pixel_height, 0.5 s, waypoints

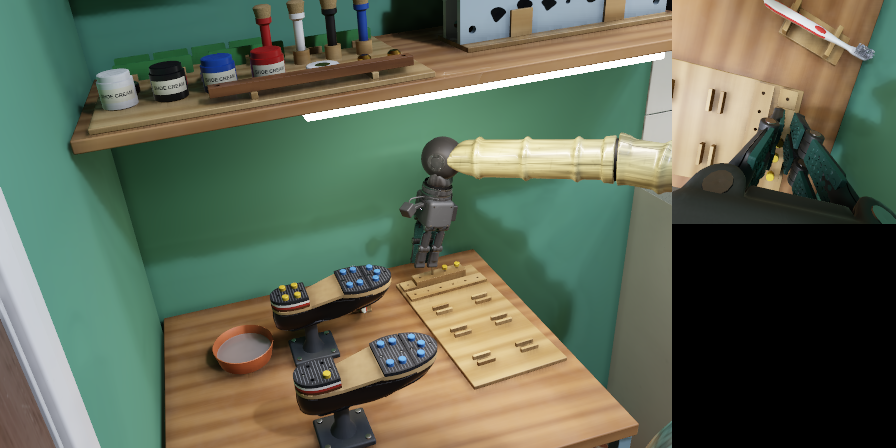R 125 717 1171, -20 98 -6, -26 1 97, 11. Base. Camera 792, -5 46 88, 100 10 0

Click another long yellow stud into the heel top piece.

R430270146500500500489 B500500500
